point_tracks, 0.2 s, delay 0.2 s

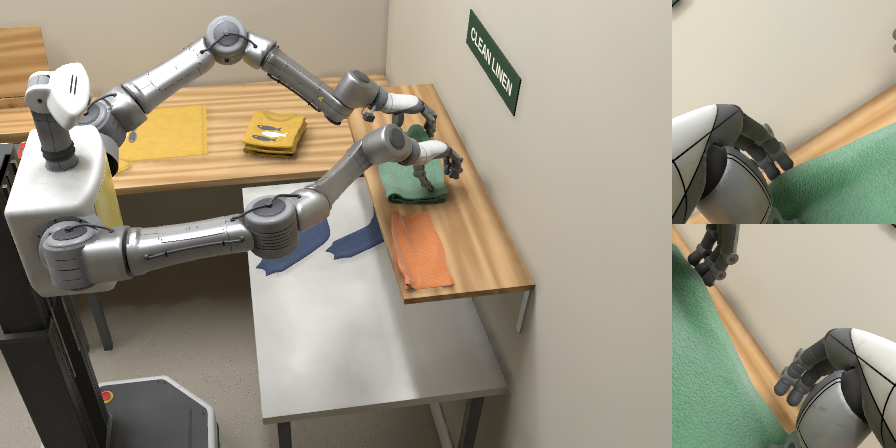R 255 -112 1775, 35 68 64, 76 -61 23, 47, tips 13 18 133, 25 82 135, 6 80 136, -11 81 132. L 219 -235 1921, 35 68 64, -92 39 9, 47, tips 14 -19 133, 25 -83 135, 6 -82 135, -11 -81 131. Base. Camera 2194, 0 -76 -64
0: (425.5, 140.9, 1.697)
1: (428.6, 185.7, 1.767)
2: (448.4, 169.7, 1.782)
3: (0.013, 0.018, 0.133)
4: (0.025, 0.082, 0.135)
5: (0.006, 0.080, 0.136)
6: (-0.011, 0.081, 0.132)
10: (404.1, 99.0, 1.844)
11: (405.6, 139.7, 1.924)
12: (428.8, 129.8, 1.918)
13: (0.014, -0.019, 0.133)
14: (0.025, -0.083, 0.135)
15: (0.006, -0.082, 0.135)
16: (-0.011, -0.081, 0.131)
base: (0.000, 0.000, 0.000)

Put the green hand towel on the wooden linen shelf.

0: (428.4, 139.2, 1.695)
1: (431.0, 184.4, 1.765)
2: (451.6, 167.8, 1.780)
3: (0.013, 0.016, 0.133)
4: (0.025, 0.081, 0.135)
5: (0.006, 0.081, 0.136)
10: (406.5, 97.7, 1.842)
11: (411.5, 137.0, 1.921)
12: (427.7, 130.0, 1.917)
13: (0.015, -0.039, 0.130)
14: (0.024, -0.074, 0.134)
15: (0.006, -0.077, 0.134)
16: (-0.011, -0.078, 0.131)
